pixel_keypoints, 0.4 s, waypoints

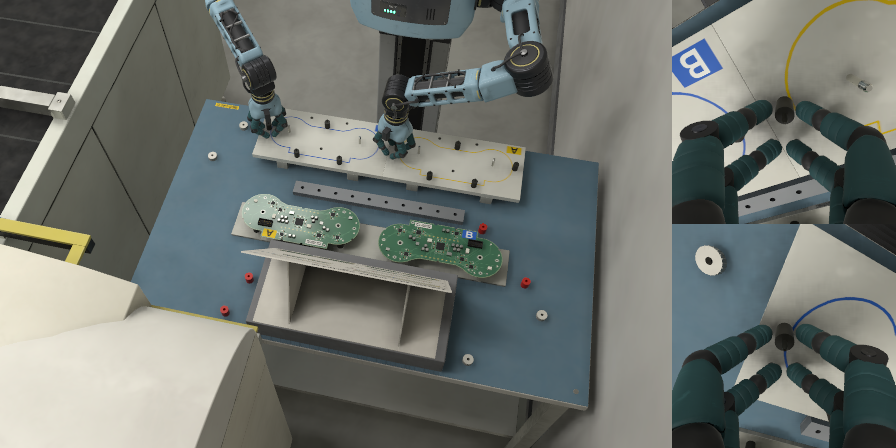R -181 -258 1861, 3 50 86, 98 -20 8, 18, tips 18 -17 131, 19 17 131, -19 10 129, -19 -10 129. L 152 -197 1814, 3 50 86, 79 51 -33, 18, tips 18 17 130, 19 -17 131, -19 -9 128, -19 10 128. Base. Camera 1526, -3 -50 -86

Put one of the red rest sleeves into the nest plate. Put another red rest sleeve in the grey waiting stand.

R427308492421354492443348493t500489500i500510500m500516502r500484502 L561329476568382476549366480t500511500i500490500m500483503r500517503 B500500500
